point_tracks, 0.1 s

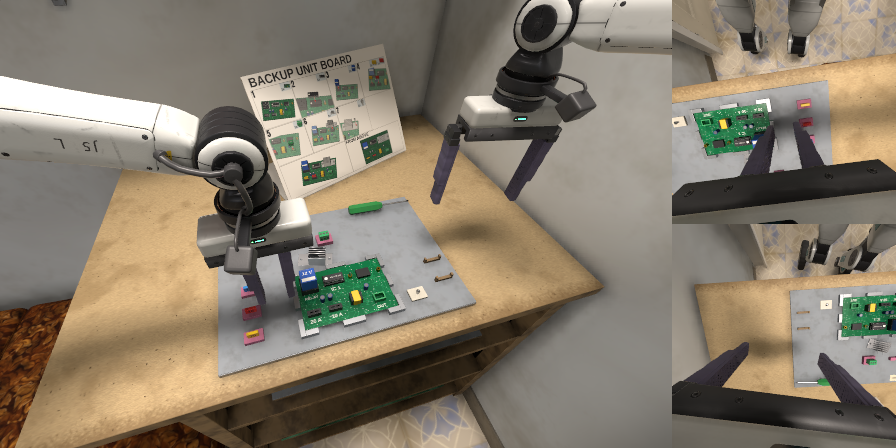R 248 -54 516, 0 69 72, -100 5 -5, 128. L -96 107 460, 0 69 73, -96 20 -19, 35. Base. Head -4 46. Camera 494, 0 -69 -72
0: (501.4, 130.6, 0.430)
1: (513.5, 190.9, 0.520)
2: (432.9, 194.4, 0.513)
10: (260.1, 241.8, 0.373)
11: (257.1, 294.1, 0.455)
12: (291.5, 285.7, 0.465)
base: (0.000, 0.000, 0.000)
head: (-0.069, 0.804)

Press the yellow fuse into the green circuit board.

0: (501.3, 130.5, 0.430)
1: (513.5, 190.7, 0.520)
2: (432.8, 194.3, 0.513)
10: (230.4, 265.5, 0.354)
11: (232.4, 316.2, 0.436)
12: (269.0, 306.9, 0.446)
